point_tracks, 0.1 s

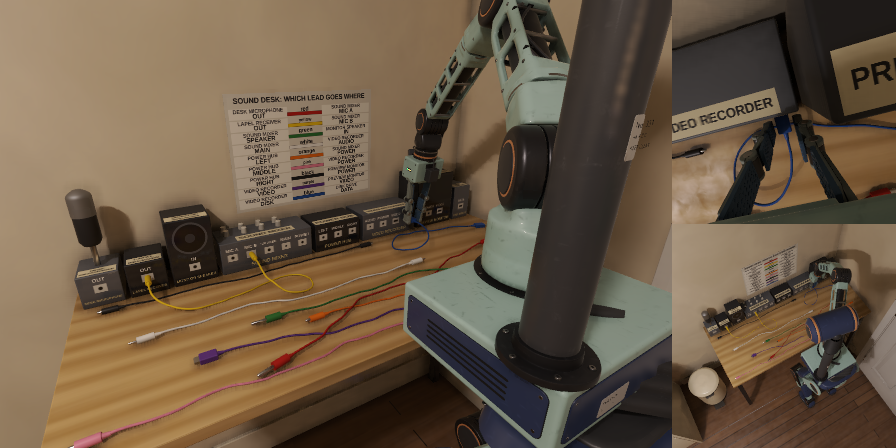R 232 -26 1097, -7 86 50, 88 -18 43, 29. Base. Camera 437, -2 -93 -36
0: (419.6, 177.2, 1.037)
1: (405.8, 215.6, 1.086)
2: (418.7, 212.8, 1.108)
base: (0.000, 0.000, 0.000)

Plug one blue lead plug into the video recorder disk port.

0: (420.8, 172.5, 1.028)
1: (407.0, 211.4, 1.077)
2: (420.1, 208.6, 1.098)
